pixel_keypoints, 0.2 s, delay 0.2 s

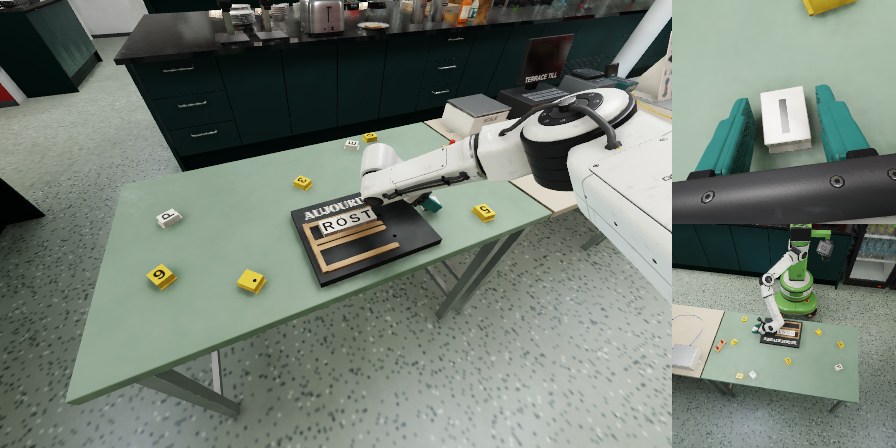R 270 -68 709, 77 33 55, 18 72 -67, 53. Base. Head -29 47. Camera 496, 0 -68 -73

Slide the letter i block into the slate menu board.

R567437500590455487597471513 B500500500
